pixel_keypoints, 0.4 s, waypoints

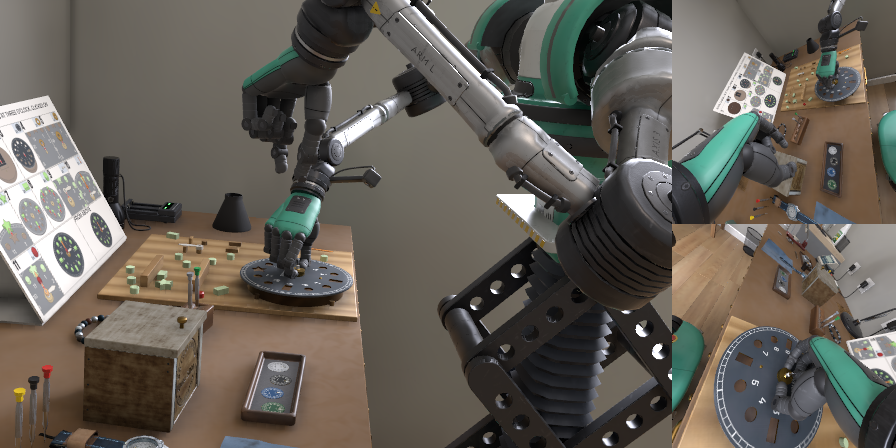R -66 88 1193, -11 96 25, -32 20 -93, 11, tips 17 29 107, 17 65 108, 7 44 74, -10 40 66, -21 39 60. L -49 -65 789, -10 96 26, 59 26 -76, 13, tips 15 -27 125, 15 -67 126, 7 -44 74, -10 -40 66, -22 -39 60. Base. Camera 1206, 10 -96 -26

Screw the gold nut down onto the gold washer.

R466474499464576495456580506t501509495i502489495m500500497r500500497l501500497 L464244500462414502448406498t500501500i500500500m500500500r500501500l501500500 B500500501
